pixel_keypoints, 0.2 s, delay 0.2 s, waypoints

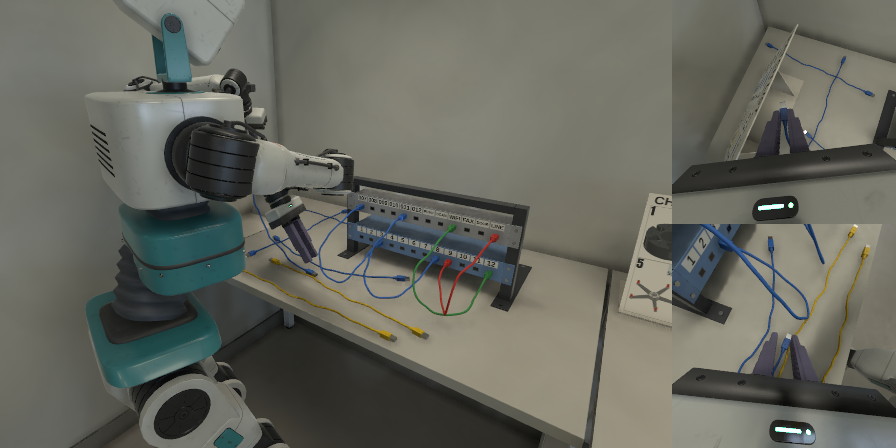R -75 91 1067, 46 88 13, -39 33 -86, 24. L -273 -233 1252, 5 63 78, 99 5 -10, 13. Base. Camera 530, 0 -93 -36

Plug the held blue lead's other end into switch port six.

R452494503475545500467555501 L409351501421395501415395500 B500500500
